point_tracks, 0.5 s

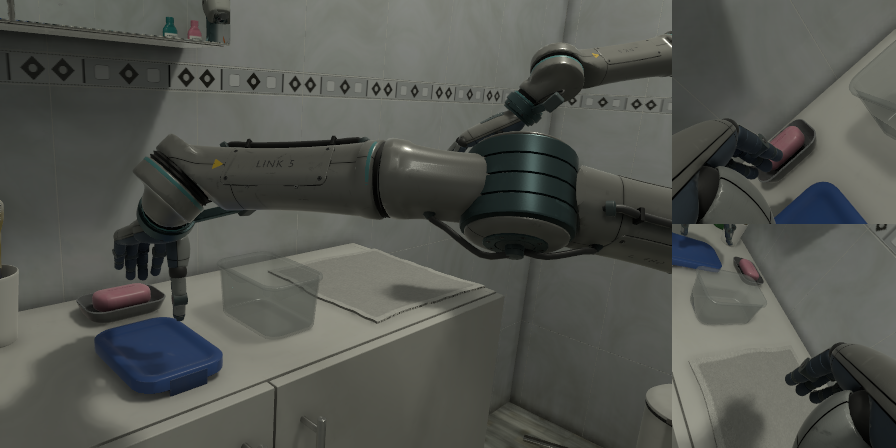R 236 -62 931, -6 97 24, -97 -11 21, 93, tips 15 -10 122, 21 103 119, 4 105 123, -13 105 119, -28 101 98. L -231 87 737, -10 92 39, 56 38 -74, 93, tips 15 10 122, 21 -103 119, 4 -105 123, -13 -106 119, -28 -102 98. Camera 1167, 6 -97 -24
0: (482.3, 114.6, 0.902)
1: (508.5, 189.7, 0.919)
2: (440.1, 183.4, 0.943)
3: (0.015, -0.010, 0.122)
4: (0.021, 0.103, 0.119)
5: (0.004, 0.105, 0.123)
6: (-0.013, 0.105, 0.119)
7: (-0.028, 0.101, 0.098)
10: (161.3, 204.7, 0.690)
11: (177.8, 308.3, 0.695)
12: (149.7, 269.2, 0.778)
13: (0.015, 0.010, 0.122)
14: (0.021, -0.103, 0.119)
15: (0.004, -0.105, 0.123)
16: (-0.013, -0.106, 0.119)
17: (-0.028, -0.102, 0.098)

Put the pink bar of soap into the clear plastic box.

10: (154.4, 206.7, 0.675)
11: (173.0, 313.6, 0.660)
12: (141.7, 284.4, 0.747)
